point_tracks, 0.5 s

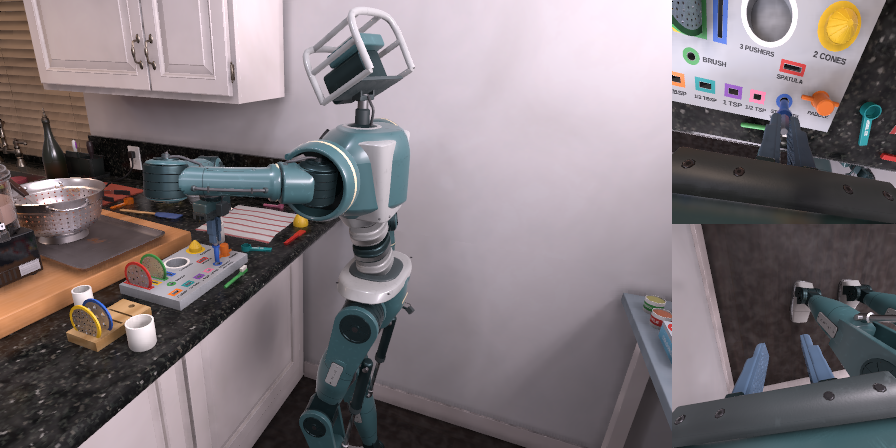R 205 458 1705, -6 99 10, -17 9 -98, 40. L -350 40 1237, -2 93 36, 38 -33 86, 9. Base. Camera 1529, 2 -93 -37
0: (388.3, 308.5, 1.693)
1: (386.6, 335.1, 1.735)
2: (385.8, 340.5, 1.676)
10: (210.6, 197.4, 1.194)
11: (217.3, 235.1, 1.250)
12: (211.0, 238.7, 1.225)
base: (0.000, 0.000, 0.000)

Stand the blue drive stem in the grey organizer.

10: (210.7, 198.4, 1.195)
11: (217.0, 236.2, 1.250)
12: (211.4, 239.4, 1.227)
